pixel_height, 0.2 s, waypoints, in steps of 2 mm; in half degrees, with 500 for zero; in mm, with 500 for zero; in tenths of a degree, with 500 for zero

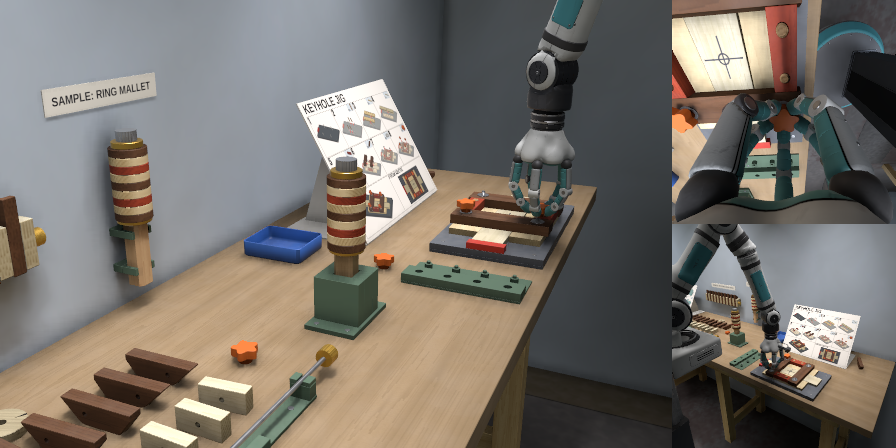R 382 389 1245, 0 100 0, 10 0 -99, 21, tips 0 -18 146, 17 -6 146, 11 15 146, -11 15 146, -18 -6 146. Base. Camera 1309, 0 32 95, 100 1 0

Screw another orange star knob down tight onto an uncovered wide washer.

R538208458500524500485t500520488i473509481m483477481r517477482l527508482 B500500500
